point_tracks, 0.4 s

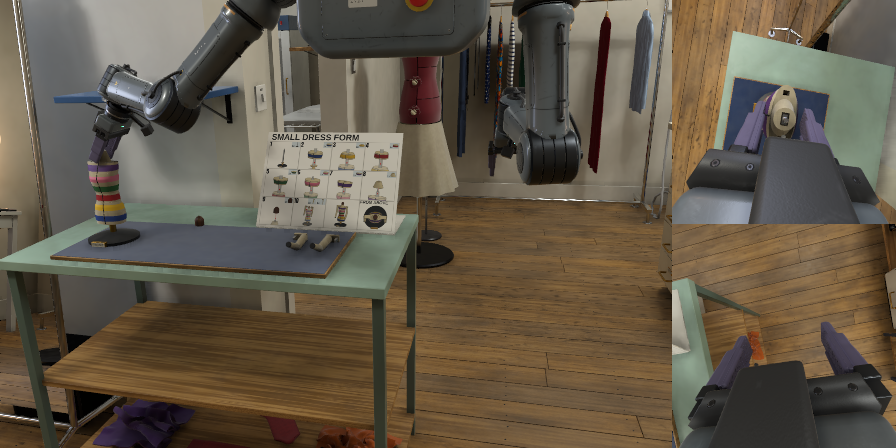R 454 -138 1499, 17 68 71, 96 5 -28, 94. L -637 -187 1594, -48 78 40, 26 -31 92, 48. Base. Camera 1327, -4 -95 -30
0: (514.6, 131.9, 1.414)
1: (489.5, 168.5, 1.515)
2: (536.0, 169.5, 1.483)
10: (115.3, 116.3, 1.546)
11: (108.3, 151.6, 1.625)
12: (92.8, 156.6, 1.563)
base: (0.000, 0.000, 0.000)

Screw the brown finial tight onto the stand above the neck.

0: (514.6, 131.9, 1.413)
1: (489.5, 168.5, 1.515)
2: (536.1, 169.5, 1.483)
10: (119.5, 108.8, 1.535)
11: (113.0, 145.4, 1.613)
12: (97.8, 150.2, 1.551)
